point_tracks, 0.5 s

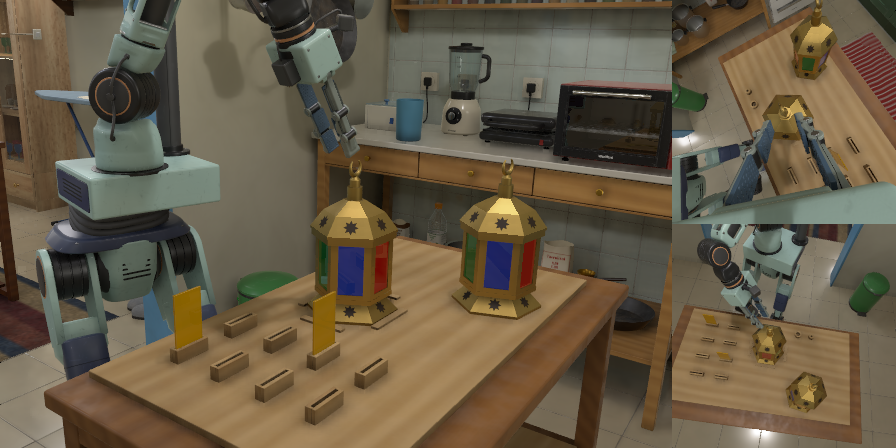R 3 -135 1068, 34 77 54, 65 22 -73, 40. Camera 480, 2 -96 -28
0: (310.5, 73.5, 1.003)
1: (325.4, 137.3, 1.089)
2: (349.2, 142.1, 1.046)

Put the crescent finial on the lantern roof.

0: (290.0, 60.5, 0.973)
1: (306.8, 127.1, 1.059)
2: (330.6, 131.7, 1.016)
